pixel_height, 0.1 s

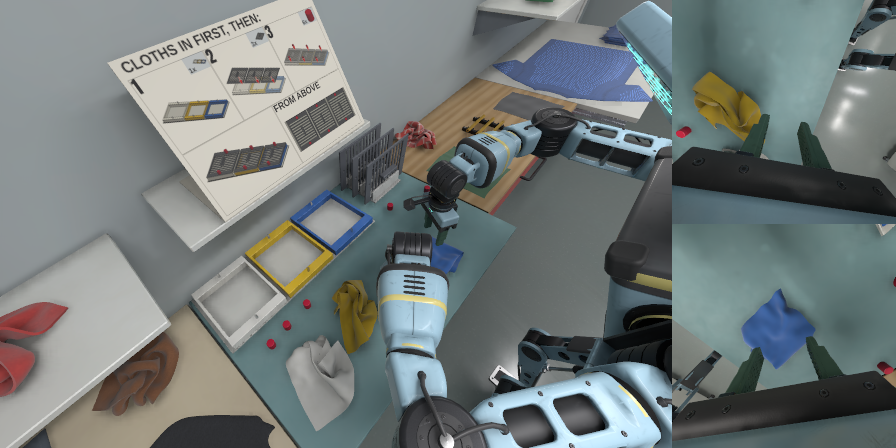R 224 712 549, 1 100 0, -28 0 96, 60. L 102 688 329, 0 100 -1, 72 -1 -69, 40. Base. Camera 821, -7 76 65, 100 9 0

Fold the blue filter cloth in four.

R432232108 L402299133 B500500500
